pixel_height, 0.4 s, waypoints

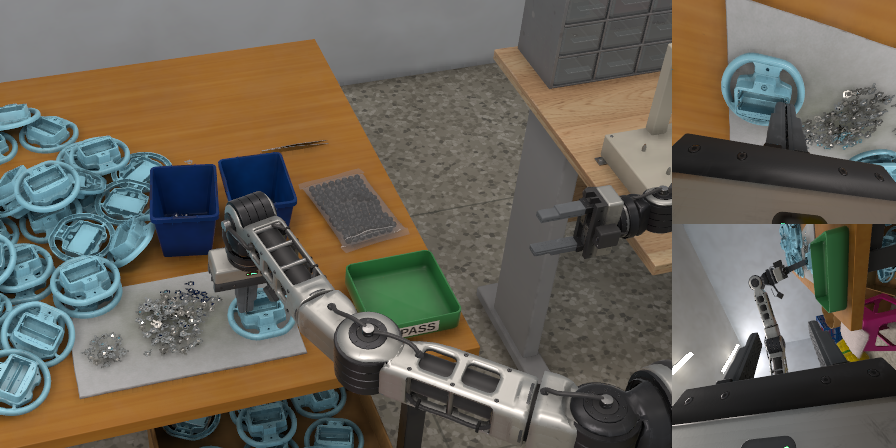R 363 1169 1305, -96 0 -29, 0 100 0, 60. L -101 1260 1225, -7 99 14, -95 -2 -31, 1. Camera 1304, 2 66 75, 100 -3 0

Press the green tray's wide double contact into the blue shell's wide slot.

R541232134500500500500 L246303041506499514499
